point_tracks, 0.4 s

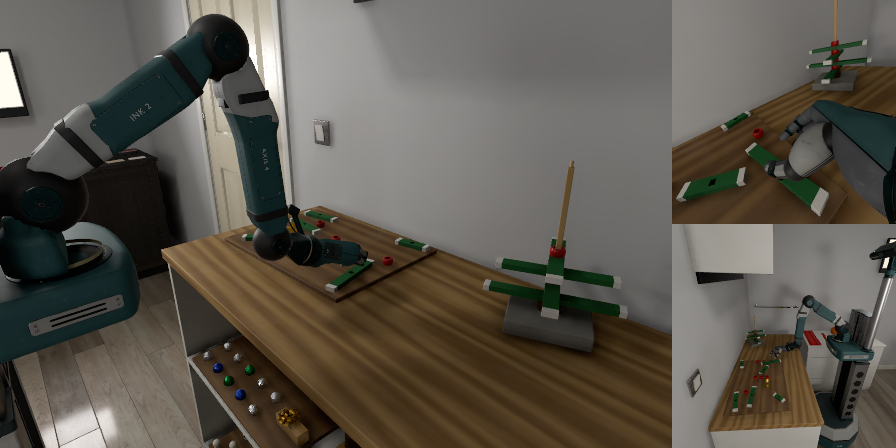R 33 81 1009, 22 27 94, 97 5 -25, 24, tips 15 20 124, 15 74 126, 6 43 74. Base. Camera 1322, -4 -94 -35
0: (338.1, 246.3, 0.897)
1: (340.2, 256.6, 1.015)
2: (358.4, 258.0, 1.004)
3: (0.015, 0.020, 0.124)
4: (0.015, 0.074, 0.126)
5: (0.006, 0.043, 0.074)
base: (0.000, 0.000, 0.000)

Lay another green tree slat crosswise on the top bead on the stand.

0: (339.8, 251.8, 0.913)
1: (341.1, 261.3, 1.031)
2: (359.0, 262.5, 1.021)
5: (0.006, 0.044, 0.074)
